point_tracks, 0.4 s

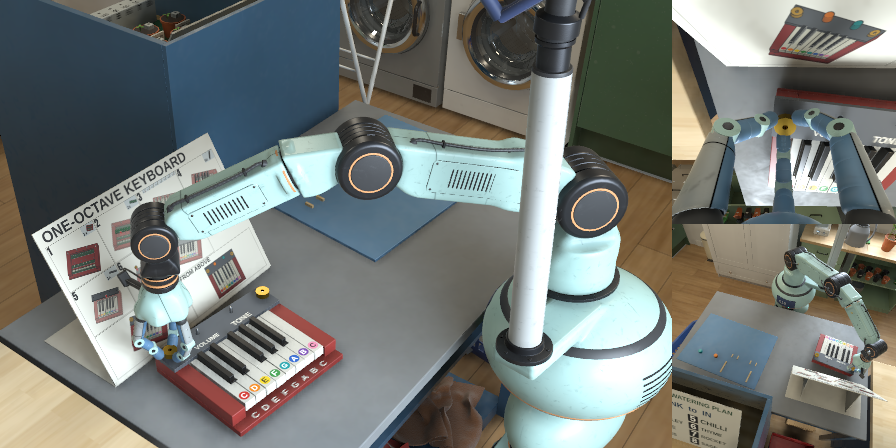R -288 216 1527, -2 81 59, 91 -23 34, 20, tips 0 -16 146, 16 10 147, -17 9 147. Base. Camera 1140, 1 -81 -59
0: (161.2, 295.4, 1.456)
1: (156.6, 351.6, 1.520)
2: (179.4, 345.1, 1.534)
3: (0.000, -0.016, 0.146)
4: (0.016, 0.010, 0.147)
5: (-0.017, 0.009, 0.147)
base: (0.000, 0.000, 0.000)

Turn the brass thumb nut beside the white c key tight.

0: (161.0, 295.0, 1.457)
1: (152.3, 352.4, 1.519)
2: (183.5, 343.5, 1.537)
3: (0.000, -0.025, 0.146)
4: (0.022, 0.012, 0.146)
5: (-0.023, 0.012, 0.146)
